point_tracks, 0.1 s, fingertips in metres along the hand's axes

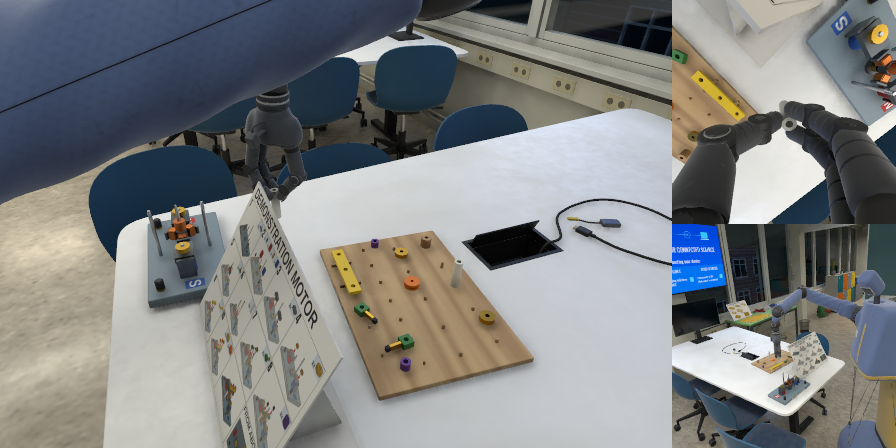R -120 -68 905, -4 81 59, -89 -30 34, 1, tips 0 -12 176, 15 9 177, -15 13 178. Base. Camera 650, -1 -83 -56
0: (273.2, 134.3, 0.834)
1: (279.8, 190.5, 0.902)
2: (271.1, 187.8, 0.909)
3 thumb: (0.000, -0.012, 0.176)
4 index: (0.015, 0.009, 0.177)
5 middle: (-0.015, 0.013, 0.178)
base: (0.000, 0.000, 0.000)

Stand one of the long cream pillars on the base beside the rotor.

0: (244.2, 129.4, 0.833)
1: (252.1, 186.0, 0.900)
2: (243.8, 183.4, 0.907)
3 thumb: (0.000, -0.001, 0.171)
4 index: (0.015, 0.005, 0.175)
5 middle: (-0.015, 0.001, 0.173)
